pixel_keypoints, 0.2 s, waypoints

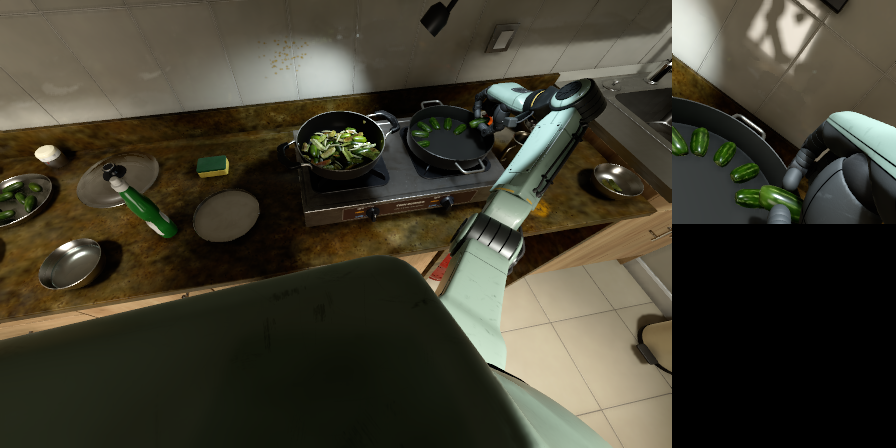R 416 -296 764, -8 24 97, -19 -96 23, 8, tips 24 37 130, 24 74 131, 8 54 76, -13 52 68. Base. Head 76 58. Camera 1526, 0 -53 -85

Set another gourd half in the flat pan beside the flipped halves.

R662320540637365536635356533t501511495i502491496m500500500r500500500 B500500500
